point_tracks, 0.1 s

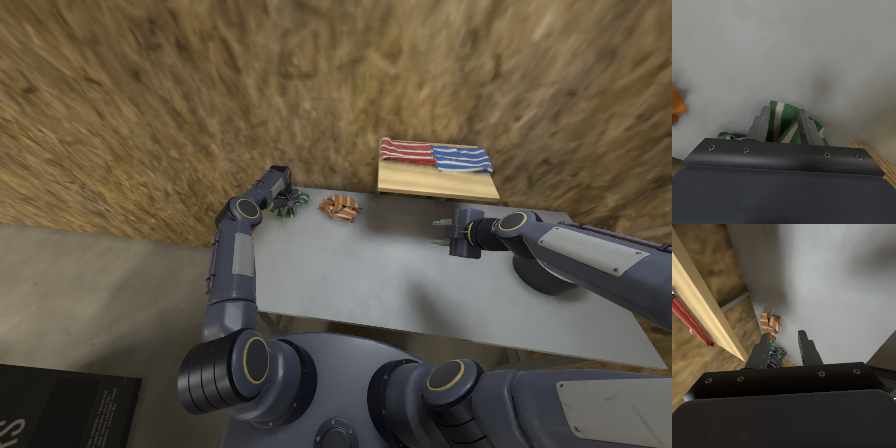R 280 24 616, -26 2 97, -12 99 -5, 39. L -211 -49 1022, 0 61 79, -94 28 -21, 39. Base. Head 8 52. Camera 790, 0 -61 -79
0: (474.2, 232.8, 0.500)
1: (437.7, 221.1, 0.618)
2: (435.7, 242.6, 0.615)
10: (284.0, 193.5, 0.927)
11: (282.3, 214.1, 1.015)
12: (295.1, 210.6, 1.028)
base: (0.000, 0.000, 0.000)
head: (0.140, 0.907)

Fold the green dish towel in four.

0: (474.3, 232.8, 0.500)
1: (437.8, 221.1, 0.618)
2: (435.8, 242.6, 0.615)
10: (283.8, 193.8, 0.927)
11: (282.1, 214.4, 1.016)
12: (294.9, 210.9, 1.028)
head: (0.138, 0.907)
